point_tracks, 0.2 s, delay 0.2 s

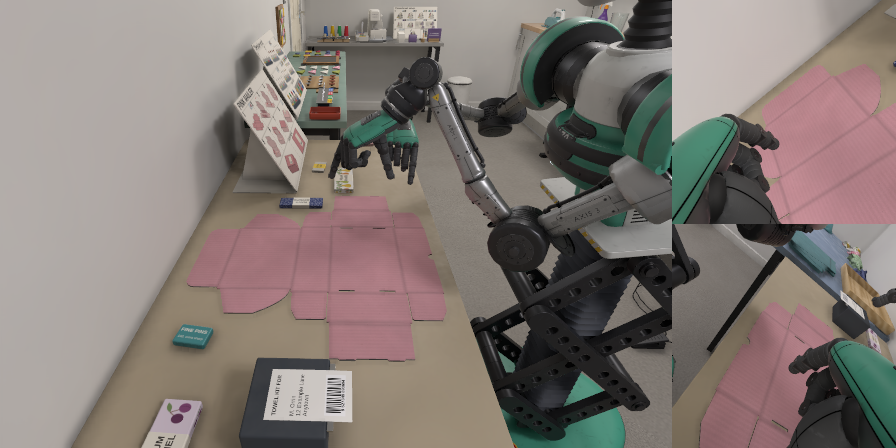R 180 -128 998, 0 92 39, -2 39 -92, 72, tips 15 -12 123, 15 105 124, 6 43 75, -10 40 66, -21 39 60. L 50 -101 788, 0 84 55, 100 1 -2, 72, tips 15 12 123, 15 -105 124, 6 -43 75, -10 -40 67, -21 -39 60. Base. Camera 560, 0 -84 -55
0: (409.1, 124.3, 0.951)
1: (403.3, 167.8, 1.040)
2: (408.6, 177.6, 0.956)
3: (0.015, -0.012, 0.123)
4: (0.015, 0.105, 0.124)
5: (0.006, 0.043, 0.075)
6: (-0.010, 0.040, 0.066)
7: (-0.021, 0.039, 0.060)
10: (362.0, 113.4, 0.723)
11: (382.8, 172.8, 0.788)
12: (337.0, 172.5, 0.789)
13: (0.015, 0.012, 0.123)
14: (0.015, -0.105, 0.124)
15: (0.006, -0.043, 0.075)
16: (-0.010, -0.040, 0.067)
17: (-0.021, -0.039, 0.060)
base: (0.000, 0.000, 0.000)

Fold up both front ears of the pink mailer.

0: (407.7, 136.7, 0.969)
1: (402.4, 179.0, 1.052)
2: (406.9, 188.3, 0.979)
3: (0.015, -0.004, 0.125)
4: (0.015, 0.091, 0.126)
7: (-0.022, 0.039, 0.060)
10: (368.2, 122.9, 0.716)
11: (384.7, 183.1, 0.778)
12: (344.9, 180.0, 0.787)
13: (0.015, 0.003, 0.125)
14: (0.015, -0.091, 0.126)
15: (0.006, -0.043, 0.074)
